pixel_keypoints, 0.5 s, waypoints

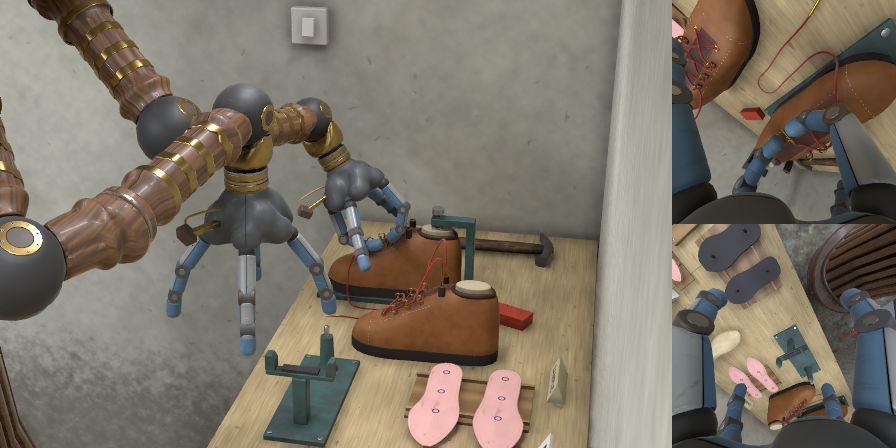R -120 115 1559, 1 92 39, -3 -39 92, 195, tips 0 -110 179, 109 0 179, 0 109 179, -109 0 179. L 98 39 2115, 52 84 17, -82 42 39, 12, tips 0 16 163, 146 0 157, 0 -16 163, -146 0 158. Base. Camera 1790, -1 -92 -39

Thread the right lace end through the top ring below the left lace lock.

R412503500t500500500i500500500m500500500r500500500 L519452500543536501559524500t500500500i500500500m500500500r500500500 B500500500
